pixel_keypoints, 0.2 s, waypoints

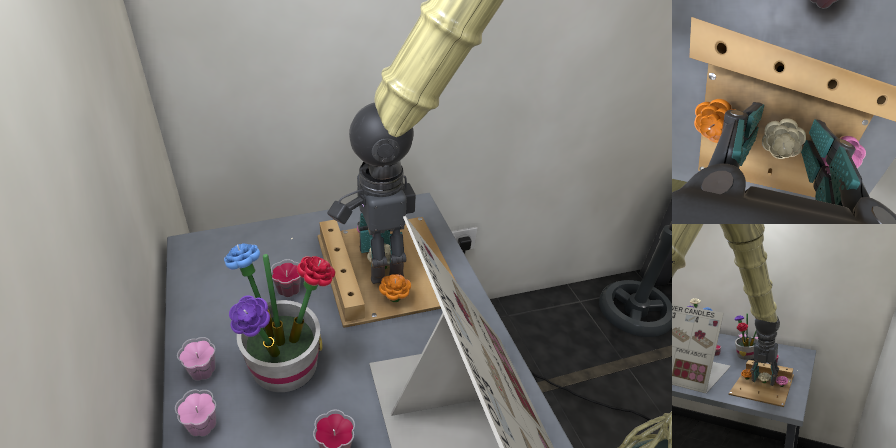R 73 53 917, 5 76 65, -21 -63 75, 62. Camera 671, -4 -76 -65

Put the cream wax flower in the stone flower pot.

R545461500549566509539529491
